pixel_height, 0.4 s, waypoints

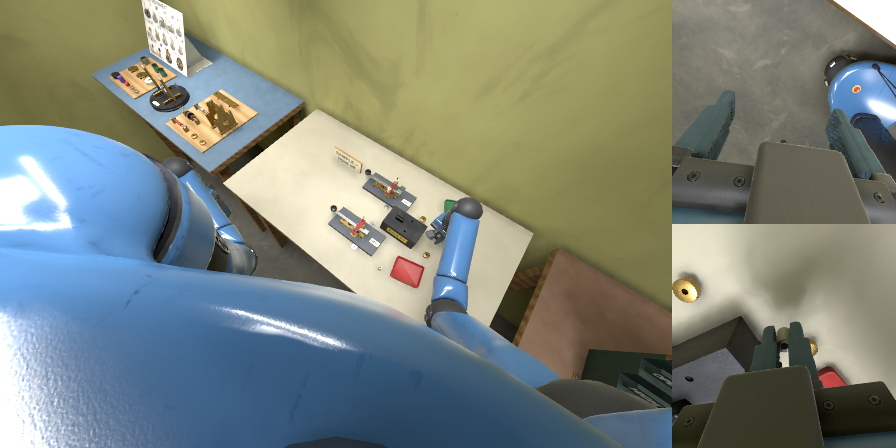R 382 797 319, -1 100 0, 59 0 -81, 14. L -451 732 413, 0 100 0, 93 0 -37, 94. Base. Camera 855, 0 90 43, 100 0 0

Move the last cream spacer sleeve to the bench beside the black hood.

R434242021500511499487 L214208123 B500500500
